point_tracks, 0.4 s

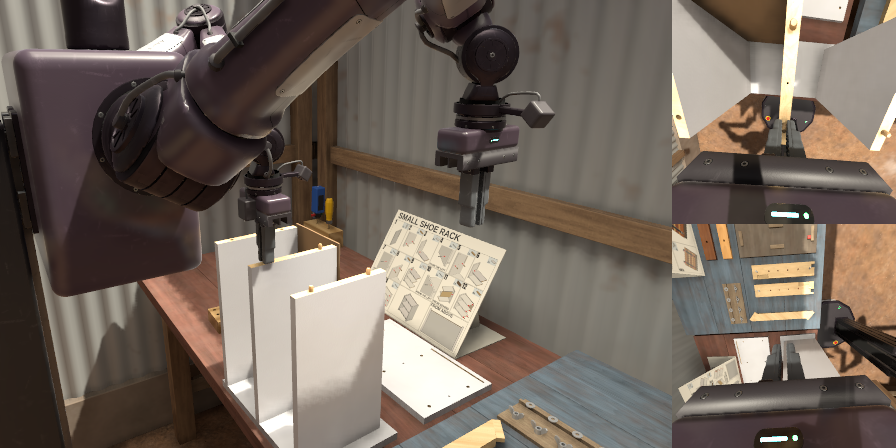R 186 -11 682, 0 95 31, -81 18 -56, 7. L -129 58 920, -1 95 31, 58 26 -77, 6. Base. Camera 711, 1 -95 -31
0: (478.8, 126.4, 0.645)
1: (477.6, 213.5, 0.689)
2: (464.4, 217.0, 0.674)
10: (263.0, 191.3, 0.883)
11: (268.6, 256.6, 0.910)
12: (261.9, 252.3, 0.930)
base: (0.000, 0.000, 0.000)

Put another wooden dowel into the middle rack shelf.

0: (477.8, 125.9, 0.643)
1: (477.1, 213.0, 0.689)
2: (463.2, 216.7, 0.673)
10: (262.5, 190.4, 0.882)
11: (270.3, 257.1, 0.904)
12: (259.7, 250.3, 0.935)
